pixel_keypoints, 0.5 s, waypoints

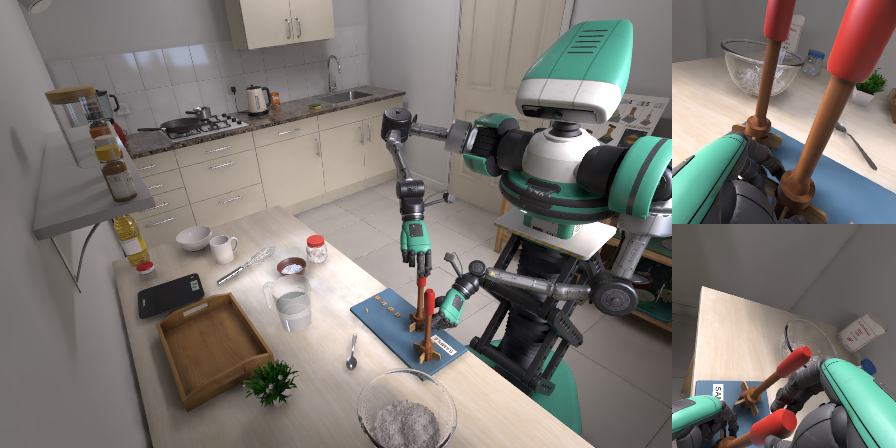R 233 125 1017, 11 87 48, -3 49 -87, 19, tips 15 27 124, 24 61 125, 6 61 125, -10 43 56, -22 42 51. L 255 289 1113, -69 55 47, 19 -49 85, 20, tips 17 -23 124, 17 -72 125, 6 -45 63, -10 -43 56, -22 -41 51. Base. Camera 855, -8 -87 -49

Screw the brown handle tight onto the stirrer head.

R583511502587565491580570513t503521494i498490496m499489495r500500500l500500501 L618617502584639496584648507t502460484i505542480m500500500r500500500l500500500 B500500500
